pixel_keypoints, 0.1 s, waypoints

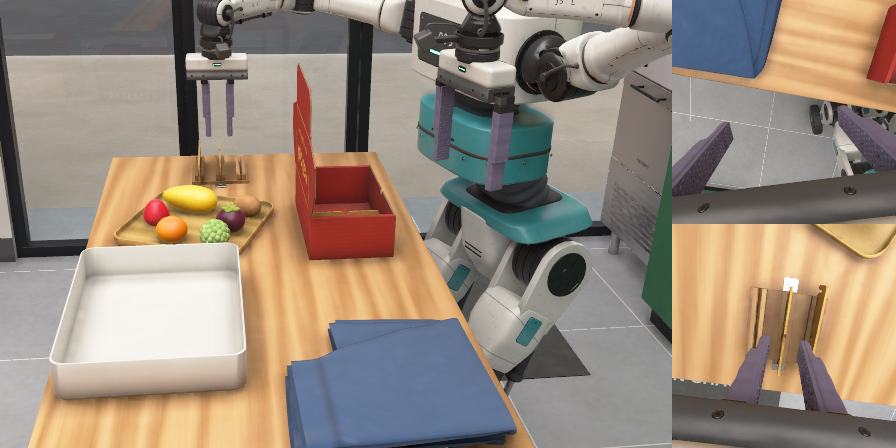R -258 -207 1859, -2 91 41, -99 3 -14, 34. L 198 -87 1276, -3 91 41, -44 -38 81, 128. Base. Camera 691, 3 -91 -41

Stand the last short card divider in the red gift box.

R382309510396387510372388510 L636298500 B500500500
